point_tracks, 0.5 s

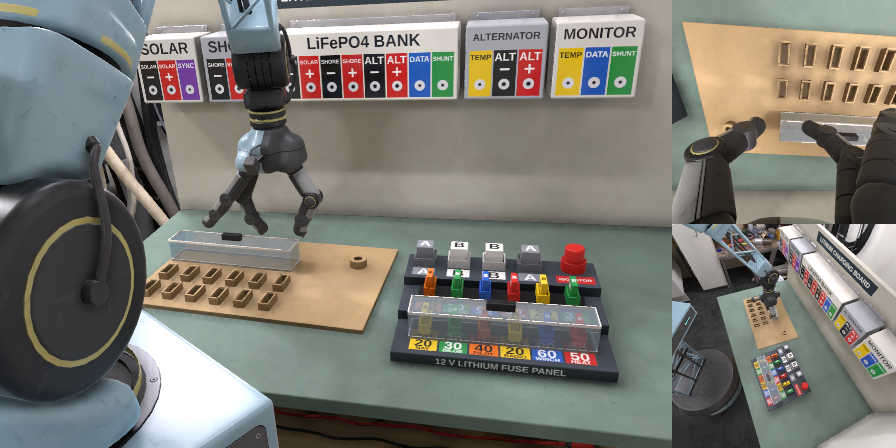R -99 -1 1019, 7 91 40, -96 -6 29, 49, tips 0 -37 176, 30 122 159, 0 35 178, -30 125 157. Camera 527, -6 -91 -41
0: (271.5, 156.9, 0.971)
1: (297.4, 223.5, 1.009)
2: (260.9, 221.2, 1.029)
3: (0.000, -0.037, 0.176)
4: (0.030, 0.122, 0.159)
5: (0.000, 0.035, 0.178)
6: (-0.030, 0.125, 0.157)

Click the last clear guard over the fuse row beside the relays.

0: (223.9, 150.4, 1.037)
1: (249.5, 213.3, 1.075)
2: (216.2, 210.9, 1.096)
4: (0.030, 0.125, 0.156)
